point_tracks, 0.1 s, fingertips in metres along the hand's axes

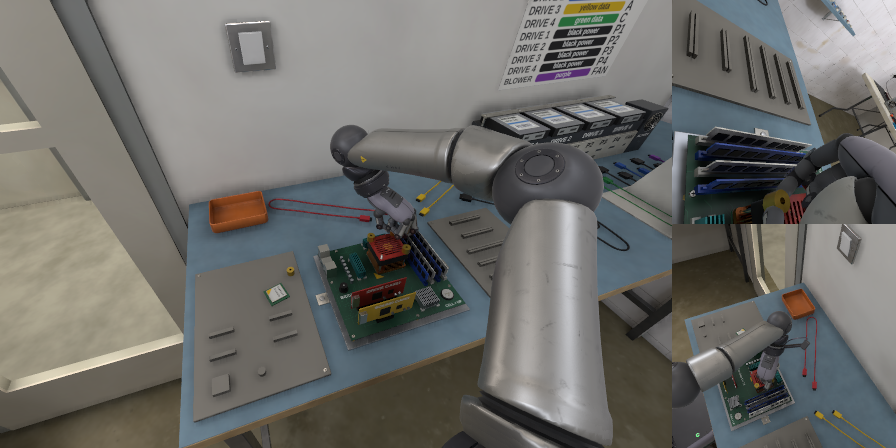R 116 23 602, 0 75 67, 88 32 -35, 5, tips 15 27 90, 15 49 92, 5 38 52, -9 36 47. Base. Head -30 42. Camera 477, 0 -74 -67
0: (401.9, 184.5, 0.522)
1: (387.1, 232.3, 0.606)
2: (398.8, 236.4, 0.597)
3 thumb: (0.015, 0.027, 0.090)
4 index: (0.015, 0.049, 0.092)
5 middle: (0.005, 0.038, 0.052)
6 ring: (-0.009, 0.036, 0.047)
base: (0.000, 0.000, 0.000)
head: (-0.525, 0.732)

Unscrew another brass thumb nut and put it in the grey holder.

0: (402.6, 183.8, 0.523)
1: (388.8, 234.0, 0.602)
2: (398.6, 233.3, 0.604)
3 thumb: (0.016, 0.034, 0.087)
4 index: (0.017, 0.041, 0.086)
5 middle: (0.005, 0.037, 0.053)
head: (-0.527, 0.732)
